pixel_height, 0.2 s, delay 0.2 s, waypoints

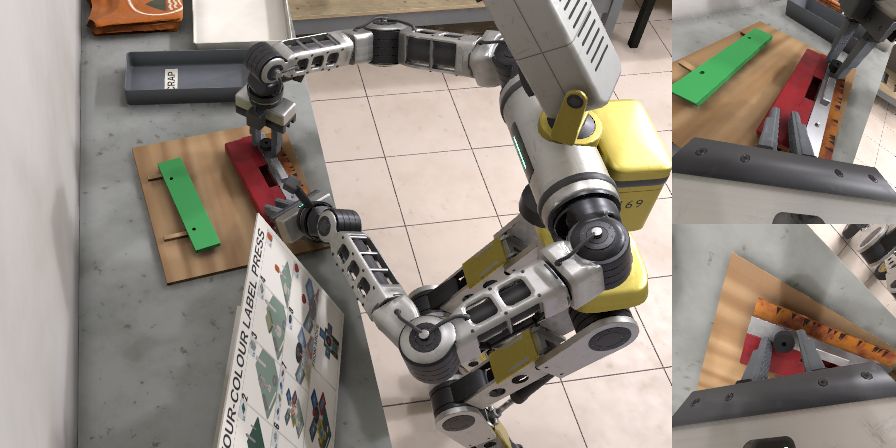R -78 1262 1266, 0 100 0, 86 0 -51, 36. L -52 1265 1098, -56 53 64, 76 0 65, 14. Base. Camera 1314, 4 77 64, 100 -5 0

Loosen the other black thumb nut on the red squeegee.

R265142052500504500482 L274210040498499498500 B500500500
